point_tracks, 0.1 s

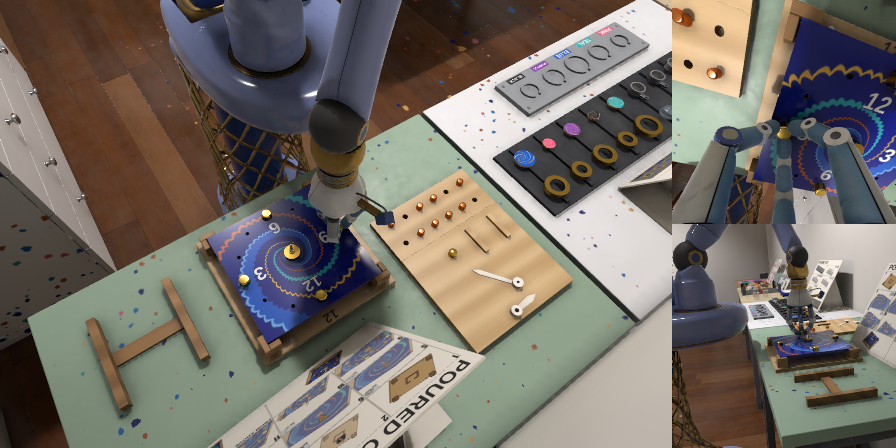R 2 2 761, 0 51 86, -93 31 -18, 12, tips 0 -14 146, 12 7 146, -12 7 146. Base. Camera 715, 1 -50 -86
0: (336.5, 184.1, 0.658)
1: (344.6, 221.2, 0.764)
2: (327.6, 226.9, 0.758)
3: (0.000, -0.014, 0.146)
4: (0.012, 0.007, 0.146)
5: (-0.012, 0.007, 0.146)
base: (0.000, 0.000, 0.000)

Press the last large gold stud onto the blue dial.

0: (336.5, 187.5, 0.666)
1: (341.3, 224.9, 0.771)
2: (330.8, 228.4, 0.767)
3: (0.000, 0.007, 0.134)
4: (-0.012, -0.007, 0.129)
5: (0.013, -0.009, 0.127)
